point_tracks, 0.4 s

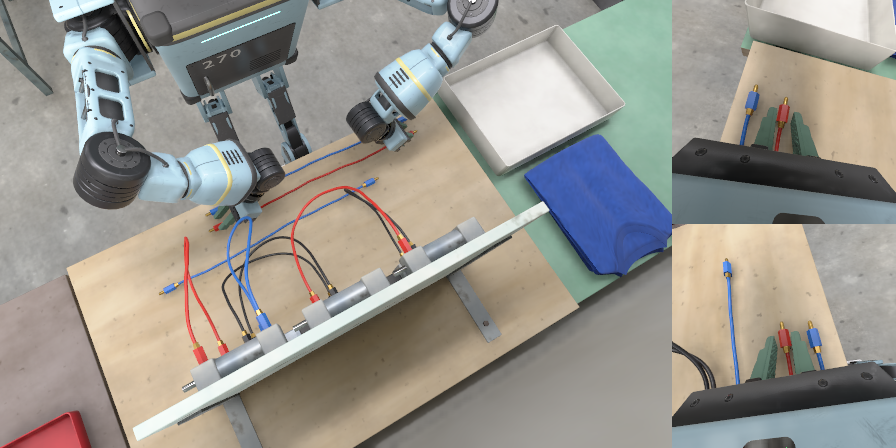R -281 -9 1012, -61 53 59, -47 -84 26, 21. L 186 -247 1101, 57 -8 82, 49 84 -25, 21. Base. Camera 1853, 3 -30 -95
0: (244.1, 191.5, 0.941)
1: (224.2, 226.4, 1.006)
2: (217.5, 212.3, 1.017)
10: (383.3, 126.0, 1.002)
11: (408.5, 136.9, 1.096)
12: (400.3, 125.0, 1.106)
base: (0.000, 0.000, 0.000)

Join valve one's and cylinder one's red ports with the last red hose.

0: (242.5, 196.4, 0.958)
1: (223.0, 230.5, 1.024)
2: (216.4, 216.7, 1.034)
10: (385.3, 128.6, 1.024)
11: (410.1, 139.3, 1.116)
12: (402.2, 127.4, 1.127)
